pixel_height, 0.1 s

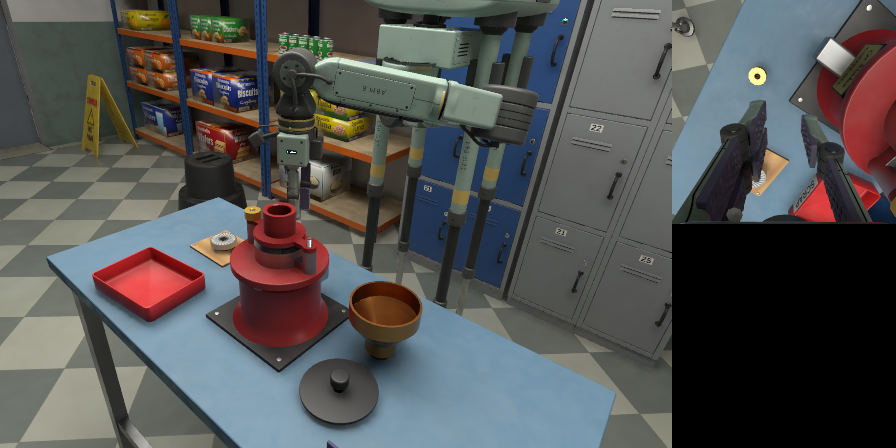R -60 355 735, 0 100 0, -11 0 -99, 31. Camera 512, 2 47 88, 100 -5 0

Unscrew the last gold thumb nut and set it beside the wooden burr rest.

R289195182500556500506
